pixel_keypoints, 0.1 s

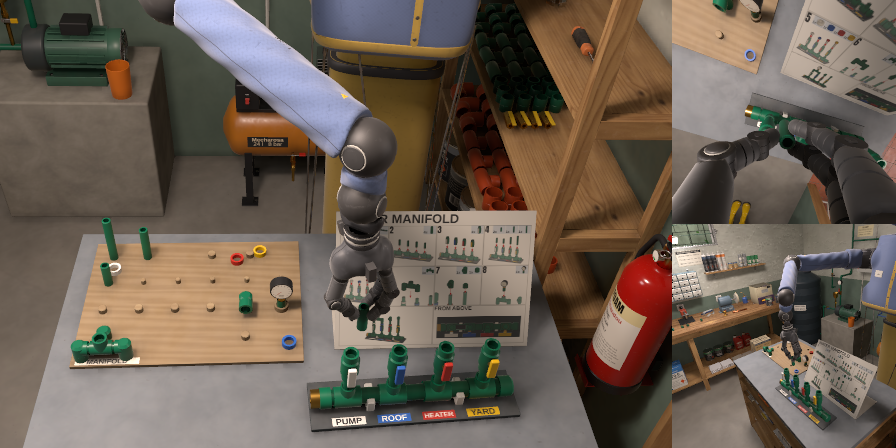R 47 153 1343, 2 73 69, 94 -25 24, 9, tips 0 -16 176, 15 15 178, -15 15 178. Base. Camera 2092, 5 -73 -68

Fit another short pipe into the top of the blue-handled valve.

R551567482544638483554634482t500503499i500499499m500497499 B500500500
